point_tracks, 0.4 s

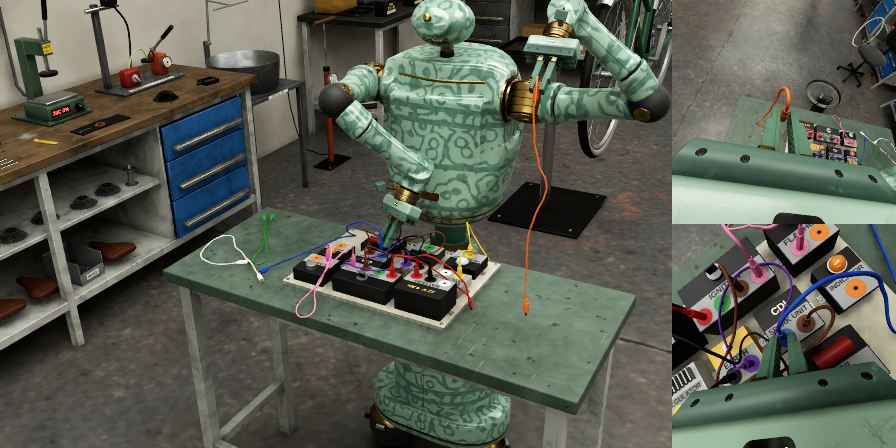R 132 50 2052, -41 91 9, -54 -33 77, 11. L 438 -297 1659, -40 87 -30, -84 -22 50, 11. Base. Camera 1877, -5 -90 -43
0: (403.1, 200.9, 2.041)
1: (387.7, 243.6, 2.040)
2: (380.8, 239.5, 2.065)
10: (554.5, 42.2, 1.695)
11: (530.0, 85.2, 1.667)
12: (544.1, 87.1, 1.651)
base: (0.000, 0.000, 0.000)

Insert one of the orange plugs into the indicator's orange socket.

0: (403.0, 200.9, 2.041)
1: (386.4, 242.8, 2.045)
2: (381.9, 240.2, 2.060)
10: (553.7, 51.7, 1.704)
11: (531.7, 95.0, 1.673)
12: (540.7, 96.3, 1.663)
